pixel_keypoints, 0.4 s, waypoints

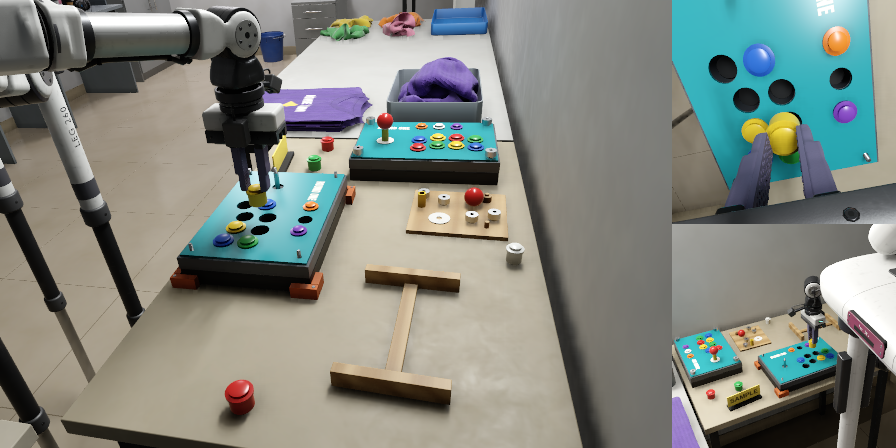R -128 -66 787, 7 85 52, 98 5 -21, 22. Base. Camera 480, -7 -85 -52

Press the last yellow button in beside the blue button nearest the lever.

R414342543420447537431447543
